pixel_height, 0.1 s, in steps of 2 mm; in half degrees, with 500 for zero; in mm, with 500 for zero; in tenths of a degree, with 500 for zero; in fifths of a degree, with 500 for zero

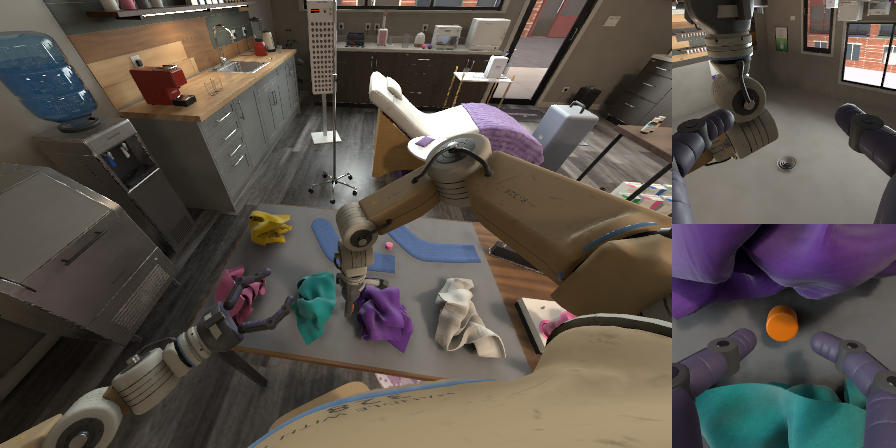R 42 619 285, 0 100 0, -20 0 -98, 37, tips 0 -27 146, 0 26 147. L -125 428 229, 73 0 68, -68 0 73, 70, tips 0 43 146, 0 -43 146. Base. Head -22 46. Camera 1508, 0 72 69, 100 0 0

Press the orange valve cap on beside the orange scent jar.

R349305432500500500499t500502500i500498500 L275286540500500500501t500500500i500499500 B500500500
